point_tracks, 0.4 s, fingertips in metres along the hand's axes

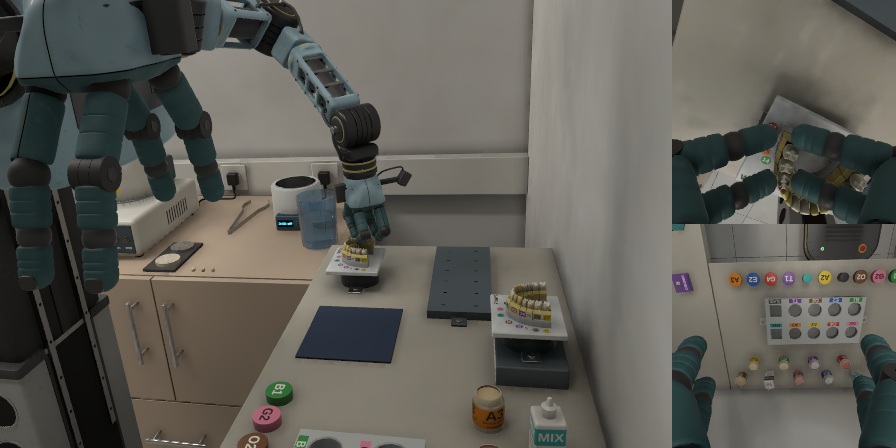R -118 -4 355, 8 93 36, 23 -37 90, 112, tips 19 -66 131, 19 66 131, -19 66 131, -19 -66 131. L 59 37 1094, 12 92 37, 24 33 -91, 8, tips 19 12 109, 19 -12 109, -19 -13 109, -19 13 109. Base. Camera 489, -8 -93 -36
0: (90.3, 0.3, 0.312)
1: (65.5, 263.2, 0.296)
2: (186.0, 181.6, 0.415)
3 thumb: (0.019, -0.066, 0.131)
4 index: (0.019, 0.066, 0.131)
5 middle: (-0.019, 0.066, 0.131)
6 ring: (-0.019, -0.066, 0.131)
10: (360.4, 180.9, 1.050)
11: (369.5, 246.0, 1.081)
12: (365.1, 240.5, 1.107)
13 thumb: (0.019, 0.012, 0.109)
14 index: (0.019, -0.012, 0.109)
15 middle: (-0.019, -0.013, 0.109)
16 ring: (-0.019, 0.013, 0.109)
base: (0.000, 0.000, 0.000)

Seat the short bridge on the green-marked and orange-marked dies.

0: (90.1, 0.3, 0.312)
1: (65.2, 263.3, 0.296)
2: (185.9, 181.7, 0.414)
10: (360.8, 180.0, 1.049)
11: (370.5, 245.9, 1.077)
12: (365.0, 239.1, 1.109)
13 thumb: (0.019, 0.015, 0.109)
14 index: (0.019, -0.015, 0.109)
15 middle: (-0.019, -0.016, 0.109)
16 ring: (-0.019, 0.015, 0.109)
